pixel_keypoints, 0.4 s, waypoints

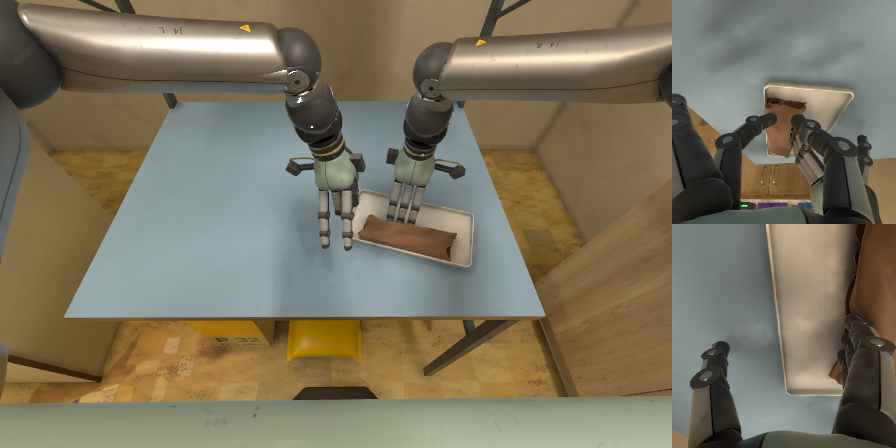R 163 -65 708, 3 53 85, -29 82 -50, 126, tips 0 -75 145, 23 74 146, 0 74 146, -23 74 147. L 32 -36 627, 30 61 73, 28 -79 55, 15, tips 0 17 145, 23 -102 130, 0 -16 147, -23 -103 129. Base. Camera 576, 0 -57 -82

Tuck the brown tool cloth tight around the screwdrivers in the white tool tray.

R578406499574426499563498498t500500500i500501500m500500500r500500500 L497407500517461503512484497t500500500i500500500m500500501r500500500 B500500500
